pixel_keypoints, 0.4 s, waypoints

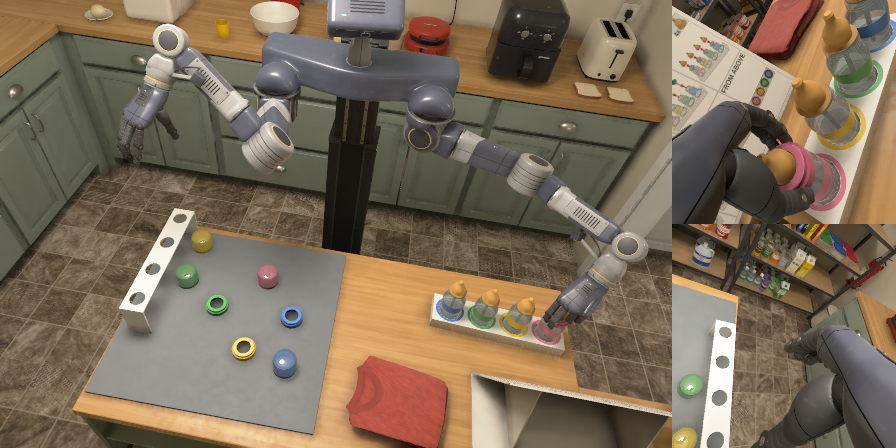R -417 -177 1097, -6 68 73, -58 57 -58, 96, tips 15 -12 123, 21 106 124, 4 106 125, -13 107 122, -28 104 102. L 558 229 1196, -7 68 73, 80 -40 44, 48, tips 22 -14 124, 23 -77 125, 5 -78 124, -10 -43 56, -22 -42 51. Base. Camera 1113, 7 -68 -73

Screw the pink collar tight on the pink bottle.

R309317499 L741592499728623501711644498t501504500i499496500m499496500r500500500l500500500 B500500500
